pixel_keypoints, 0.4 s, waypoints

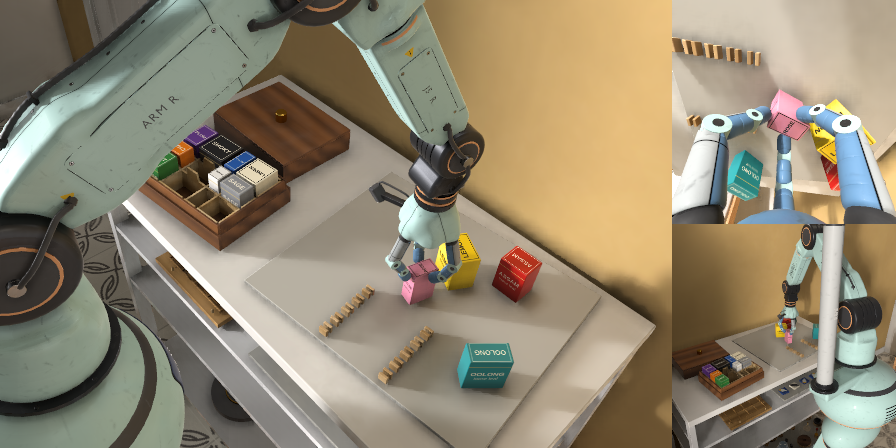R 133 70 991, -5 71 71, 89 -30 35, 34, tips 0 -25 146, 21 12 147, -21 12 147. Base. Camera 824, 5 -71 -71

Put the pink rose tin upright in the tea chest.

R594482498574568502591558495t500513495i483491492m517490492
